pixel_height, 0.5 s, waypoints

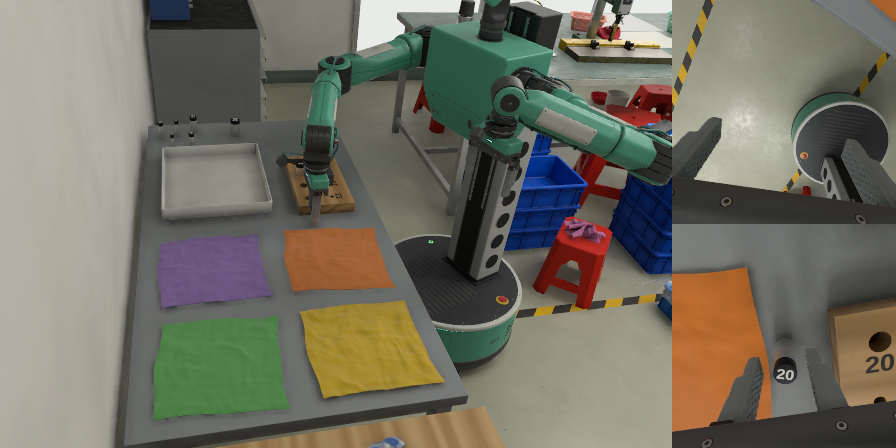R -4 881 1341, -1 100 0, -22 0 98, 40. L 400 681 1200, -1 100 1, -53 -1 85, 110. Base. Camera 938, 4 57 82, 100 -6 0

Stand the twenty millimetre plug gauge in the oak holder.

R313210048499500500494 L486178257500500500500 B500500500
